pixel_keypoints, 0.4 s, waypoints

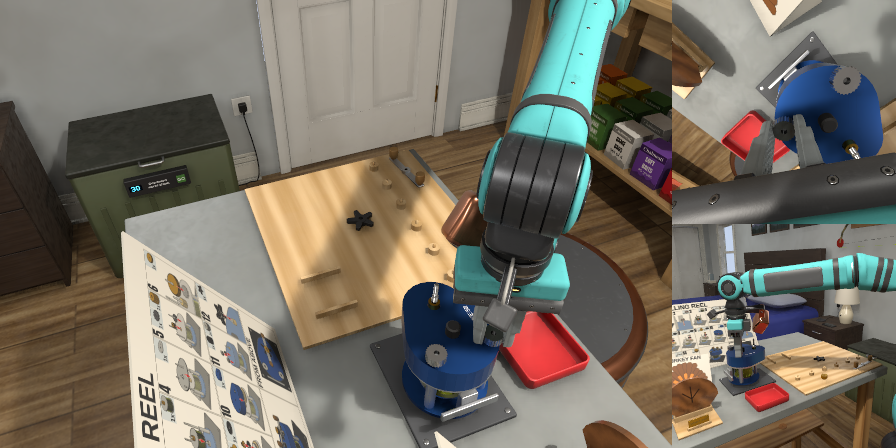R 189 131 620, 4 75 66, -98 -8 16, 23. Camera 1510, -4 -75 -66

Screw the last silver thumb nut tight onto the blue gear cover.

R672556502679664500630656504
